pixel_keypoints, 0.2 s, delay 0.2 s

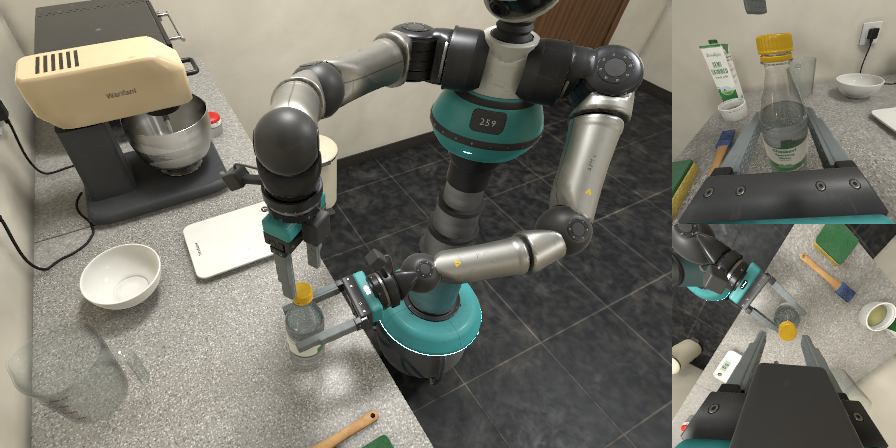R -48 72 592, 1 69 72, -52 62 -59, 52. L -64 168 676, -92 36 -16, -37 -67 64, 60. Camera 725, 1 -69 -72

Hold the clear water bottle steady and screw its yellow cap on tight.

R469421483 L522617472447635468461691475
